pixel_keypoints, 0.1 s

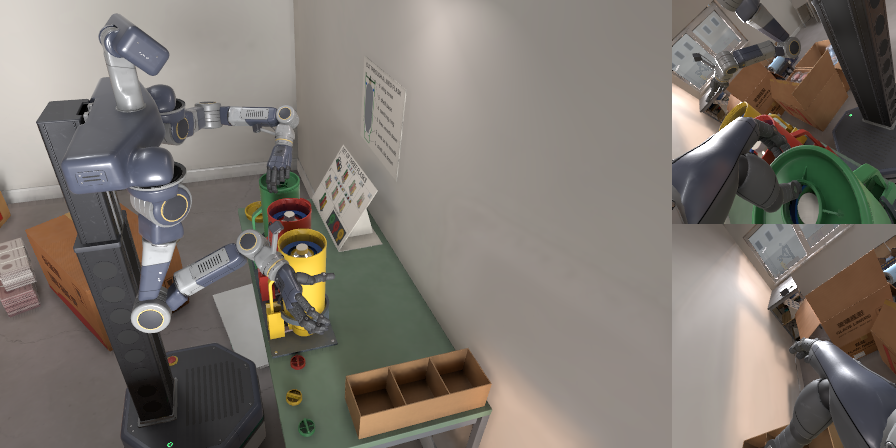R -12 173 1063, 94 30 14, -8 61 -79, 96, tips 16 -26 115, 21 120 115, 4 120 116, -12 120 113, -28 116 94. L -204 -128 1564, -3 88 47, 17 -46 87, 38, tips 16 -20 124, 23 -73 125, 7 -74 125, -10 -42 56, -22 -42 51. Base. Camera 1779, 2 -82 -57

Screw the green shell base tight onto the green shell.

R444589500t500500500i500500500m500500500l500501499 L435391503439437499430443511t502456481i498524493m499522492r500500500l500500500 B500500500
